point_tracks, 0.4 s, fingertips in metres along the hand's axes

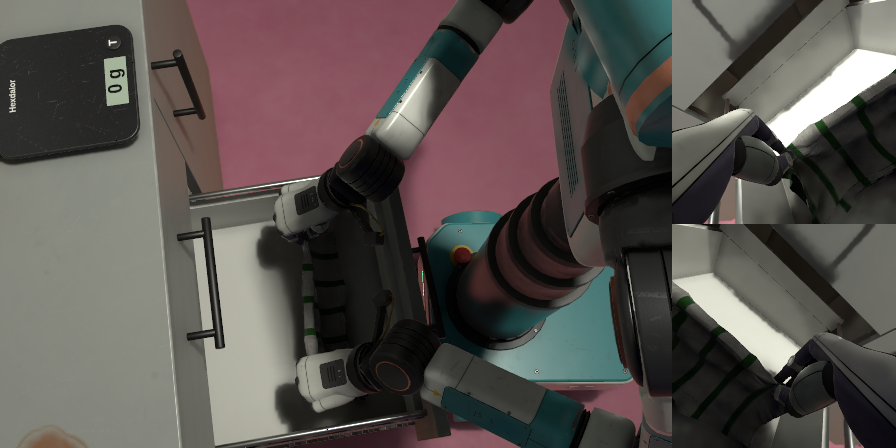R -54 18 1094, 0 32 95, -98 16 -6, 0, tips 16 41 122, 22 53 121, 4 49 124, -12 47 120, -28 51 106. L -19 229 1026, 0 32 95, 99 -16 5, 0, tips 21 -53 118, 16 -64 122, 5 -39 118, -12 -48 119, -28 -50 106. Camera 1497, 0 -32 -95
0: (297.6, 209.0, 0.981)
1: (307.6, 233.4, 1.095)
2: (295.4, 235.5, 1.094)
3 thumb: (0.016, 0.041, 0.122)
4 index: (0.022, 0.053, 0.121)
5 middle: (0.004, 0.049, 0.124)
6 ring: (-0.012, 0.047, 0.120)
7 little: (-0.028, 0.051, 0.106)
10: (320.6, 364.8, 0.913)
11: (328.7, 373.2, 1.027)
12: (315.7, 375.4, 1.026)
13 thumb: (0.021, -0.053, 0.118)
14 index: (0.016, -0.064, 0.122)
15 middle: (0.005, -0.039, 0.118)
16 ring: (-0.012, -0.048, 0.119)
17 little: (-0.028, -0.050, 0.106)

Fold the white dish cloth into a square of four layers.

0: (271.8, 222.1, 1.016)
1: (284.0, 244.4, 1.131)
2: (272.1, 246.4, 1.129)
3 thumb: (0.022, 0.080, 0.095)
4 index: (0.019, 0.029, 0.108)
5 middle: (0.006, 0.035, 0.116)
7 little: (-0.027, 0.049, 0.106)
10: (293.0, 373.4, 0.947)
11: (303.7, 380.6, 1.061)
12: (291.0, 382.8, 1.060)
13 thumb: (0.022, -0.082, 0.096)
14 index: (0.020, -0.037, 0.114)
15 middle: (0.005, -0.036, 0.115)
16 ring: (-0.012, -0.049, 0.119)
17 little: (-0.028, -0.051, 0.107)
